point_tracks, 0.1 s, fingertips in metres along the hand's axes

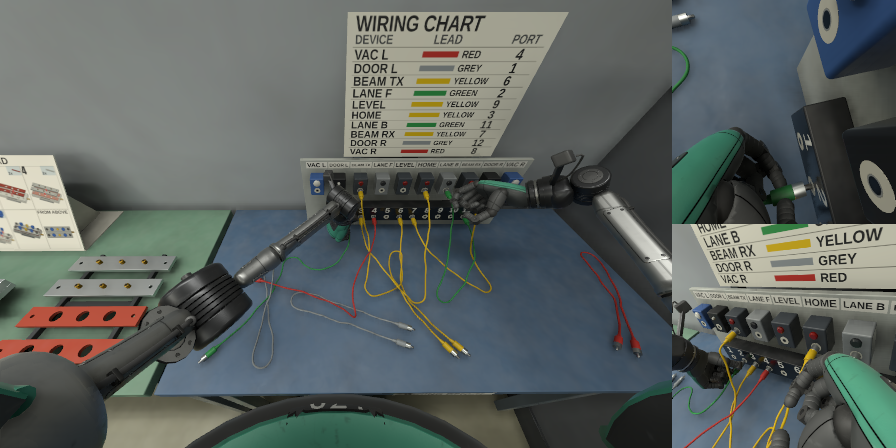R 294 -25 543, -72 62 31, -25 -65 71, 12, tips 17 28 106, 17 66 108, 6 44 74, -10 41 66, -21 39 59. L 47 2 738, 57 7 82, 73 -51 -46, 2, tips 17 -34 106, 18 -57 108, 7 -45 63, -10 -44 55, -22 -42 51. Base. Head 0 45. Camera 595, 0 -70 -72
0: (503.7, 179.2, 0.505)
1: (460.6, 217.0, 0.531)
2: (452.2, 208.9, 0.554)
3 thumb: (0.017, 0.028, 0.106)
4 index: (0.017, 0.066, 0.108)
5 middle: (0.006, 0.044, 0.074)
6 ring: (-0.010, 0.041, 0.066)
7 little: (-0.021, 0.039, 0.059)
10: (327.4, 220.7, 0.640)
11: (351.7, 221.9, 0.733)
12: (346.7, 225.3, 0.743)
13 thumb: (0.017, -0.034, 0.106)
14 index: (0.018, -0.057, 0.108)
15 middle: (0.007, -0.045, 0.063)
16 ring: (-0.010, -0.044, 0.055)
17 little: (-0.022, -0.042, 0.051)
base: (0.000, 0.000, 0.000)
head: (-0.002, 0.784)

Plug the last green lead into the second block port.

0: (503.4, 179.1, 0.506)
1: (460.5, 216.9, 0.532)
2: (452.0, 208.7, 0.555)
3 thumb: (0.016, 0.027, 0.107)
6 ring: (-0.010, 0.041, 0.065)
10: (327.4, 220.4, 0.640)
11: (351.5, 221.8, 0.734)
12: (346.9, 224.9, 0.743)
13 thumb: (0.020, -0.048, 0.099)
14 index: (0.021, -0.043, 0.099)
16 ring: (-0.010, -0.043, 0.056)
head: (-0.001, 0.782)
